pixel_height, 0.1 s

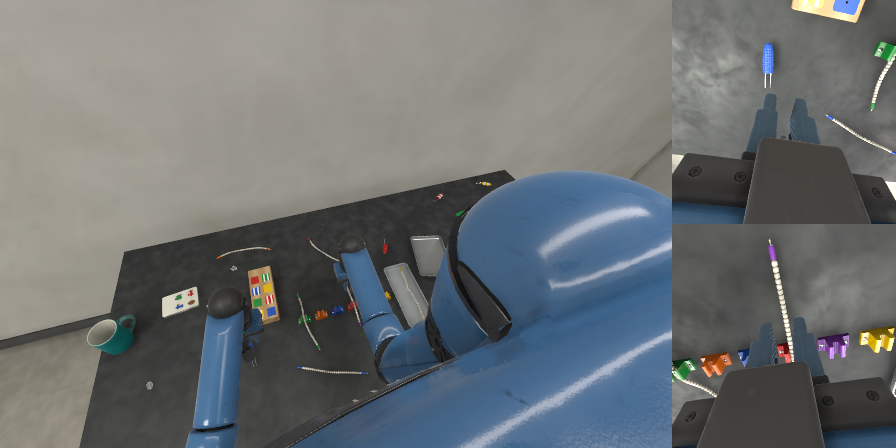R 44 868 450, 0 100 0, 96 0 28, 20. L -235 793 248, 0 100 0, 96 0 29, 17. Base. Camera 927, 0 77 64, 100 0 0

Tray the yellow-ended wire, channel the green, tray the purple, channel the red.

R348284052500500500501 L250337134 B500500500
